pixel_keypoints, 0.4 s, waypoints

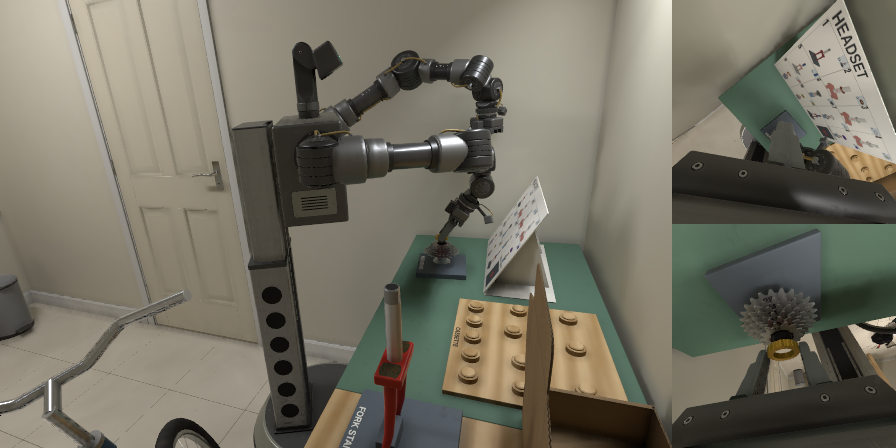R 358 35 1320, -45 76 47, -35 34 -87, 42. L 509 -240 1345, 9 94 33, 34 28 -90, 0. Base. Camera 1390, -8 -94 -33

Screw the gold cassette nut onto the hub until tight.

R626475500606511497604519504 L648340499649395500645394500 B500500501
